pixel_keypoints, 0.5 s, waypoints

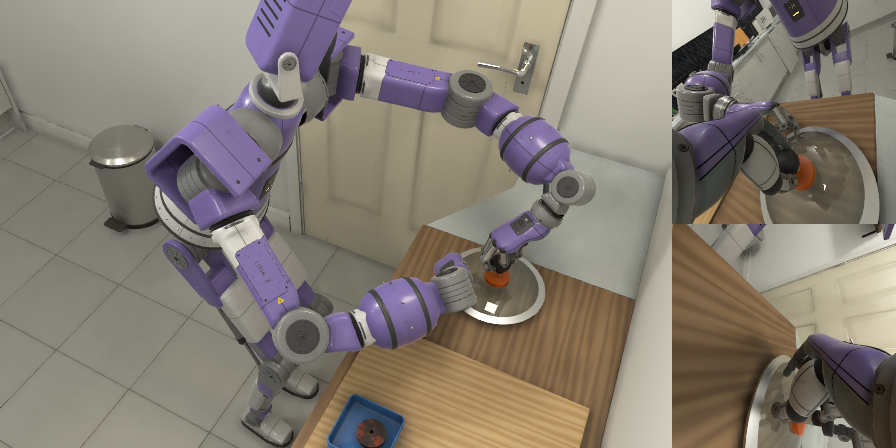R 276 136 1348, 57 39 72, -35 -68 65, 26, tips 12 18 123, 14 76 124, 6 44 71, -10 41 63. L 351 79 1326, 1 70 72, 96 -21 20, 34, tips 14 -22 124, 24 -72 126, 6 -72 125, -10 -43 56. Base. Camera 1098, 0 -69 -72

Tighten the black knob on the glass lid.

R602568508630608508622588506t504502501i501499500m500500500r500500500 L677497499676547503653563496t500504500i500496500m500497500r500501500 B500500500
